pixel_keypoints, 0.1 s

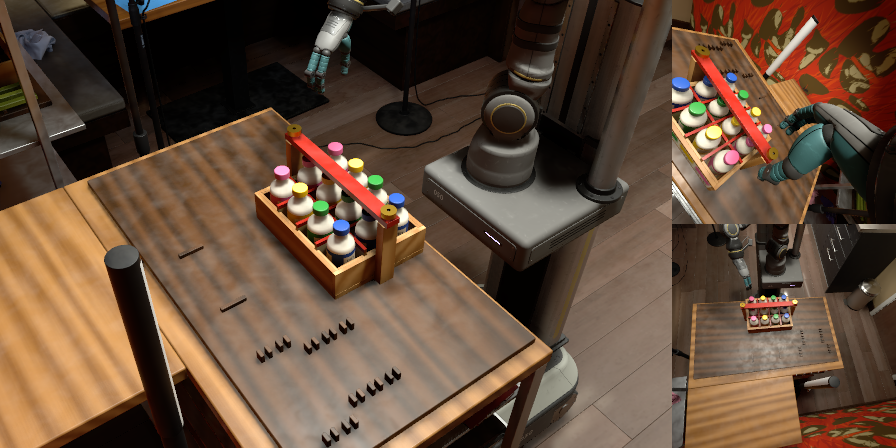R -9 -264 1296, 0 73 68, -64 52 -57, 60, tips 12 3 104, 20 75 105, 5 76 105. Base. Camera 977, 0 -73 -68

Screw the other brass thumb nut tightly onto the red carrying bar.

done
